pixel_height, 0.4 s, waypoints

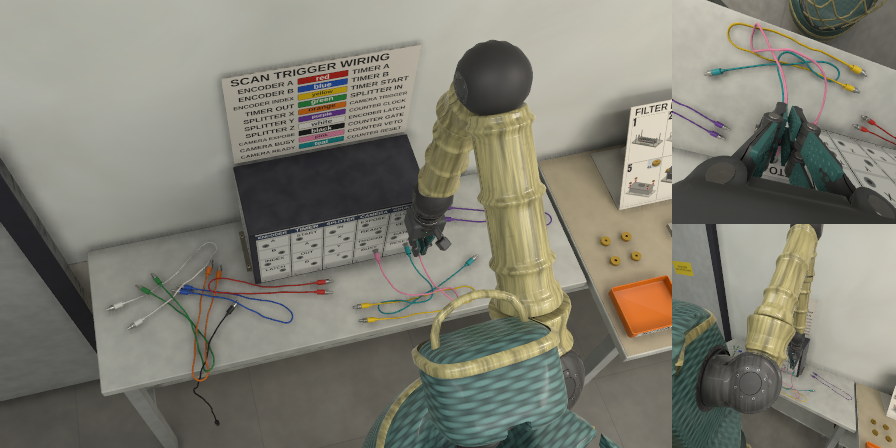R 245 1568 835, -1 100 3, -97 0 -25, 5. Base. Camera 1729, 3 87 49, 100 -3 0

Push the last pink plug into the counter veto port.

R417242160502500501516 B501500500
